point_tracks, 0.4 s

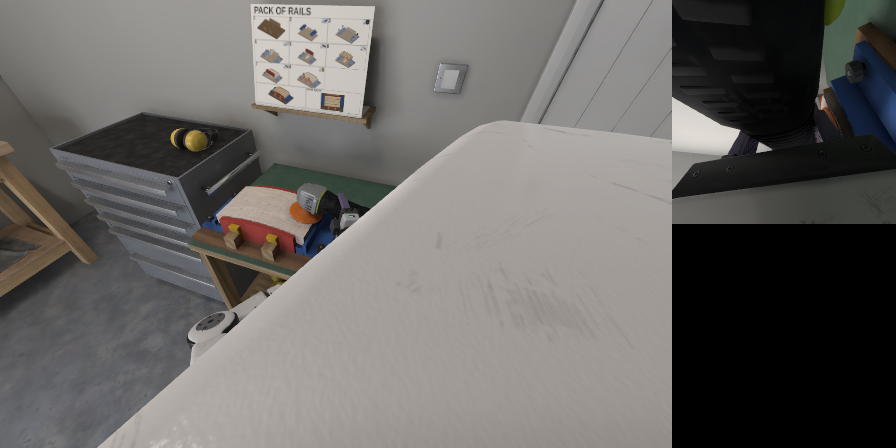R 11 -59 842, -21 -72 66, -20 69 69, 61. Base. Head -52 42. Camera 666, 0 -74 -67
0: (347.3, 232.3, 0.762)
1: (341.1, 194.8, 0.814)
2: (335.8, 213.5, 0.870)
base: (0.000, 0.000, 0.000)
head: (-0.907, 0.733)

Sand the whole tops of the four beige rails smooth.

0: (340.5, 228.8, 0.756)
1: (333.3, 193.1, 0.813)
2: (329.8, 210.2, 0.861)
